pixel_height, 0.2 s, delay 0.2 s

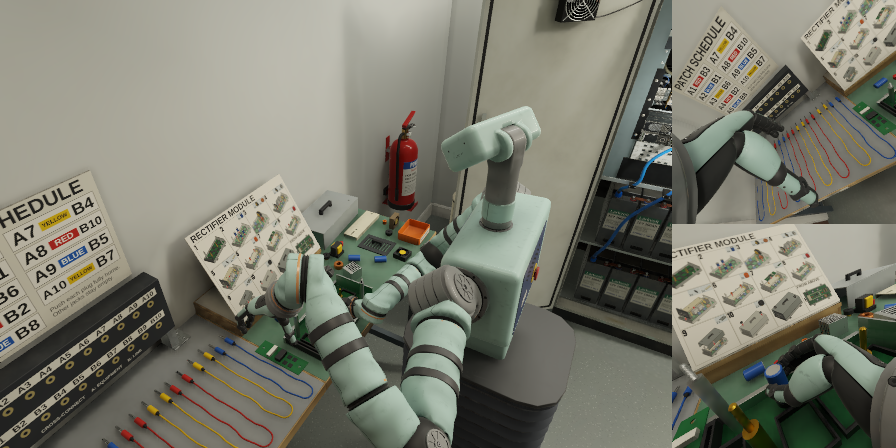R -108 947 913, -88 44 -20, -22 0 98, 19, tips 13 23 104, 20 54 106, 6 54 105. L -149 622 548, 0 100 0, 92 0 -38, 81, tips 13 10 103, 18 -89 104, 3 -90 105. Base. Camera 995, -2 57 82, 100 4 0

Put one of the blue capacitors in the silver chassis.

R311312041500500500486t502510498i499495498m500495498 L268332372 B500500500
